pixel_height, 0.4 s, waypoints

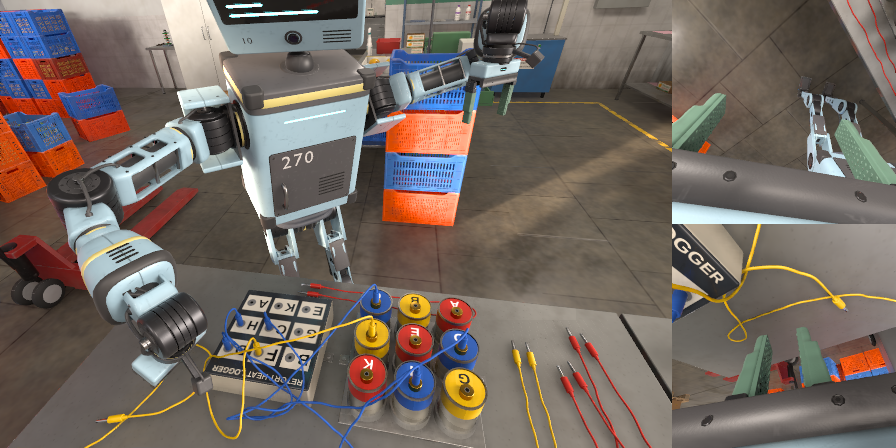R -339 563 352, -43 87 25, -46 2 -89, 26. L 363 271 833, 0 100 -1, -89 0 -45, 110. Base. Camera 710, -3 58 81, 100 4 0

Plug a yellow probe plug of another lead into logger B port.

R134390099511457535500 L484113439500500500500 B500500500
